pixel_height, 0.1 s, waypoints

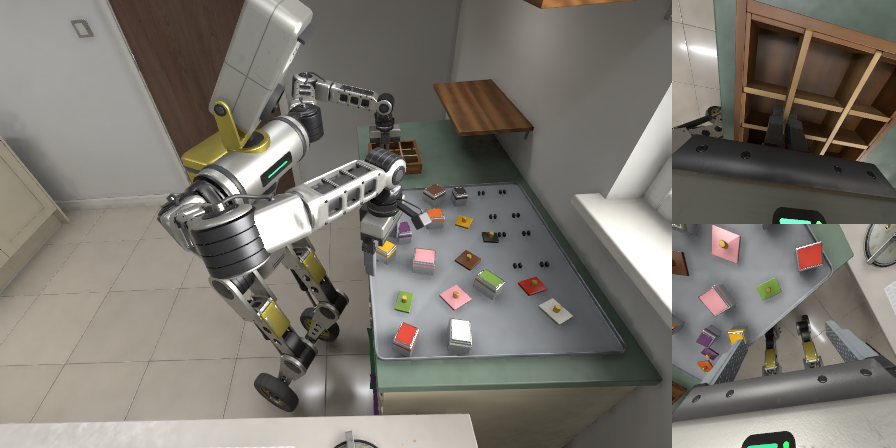R 56 546 504, 0 100 0, -49 0 -87, 110. L 129 718 1158, 0 100 0, 100 0 -4, 5. Base. Camera 753, -6 67 74, 100 8 0

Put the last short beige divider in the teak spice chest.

R382249208 L383156030500500501495 B500500500
